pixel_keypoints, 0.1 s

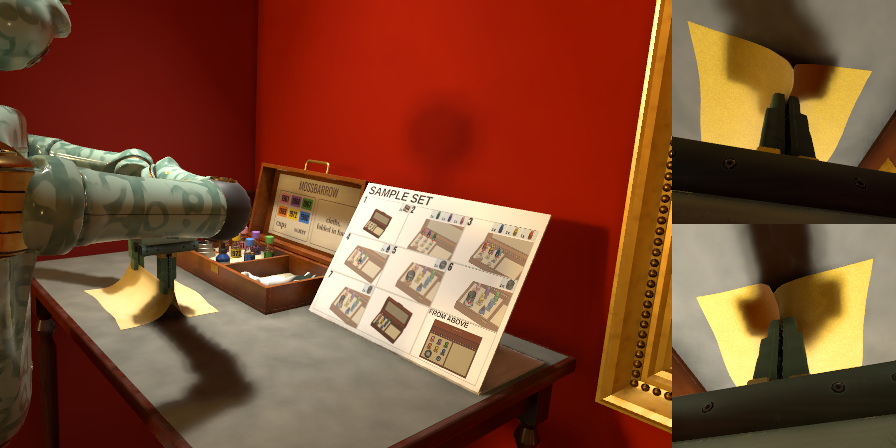R -332 123 1065, -5 98 20, -78 8 -62, 2. L -442 89 1210, -4 98 19, 78 -9 61, 2. Base. Camera 1200, 5 -98 -19

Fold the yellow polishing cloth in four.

R338481498342571495334572499 L306460497311539495304540499
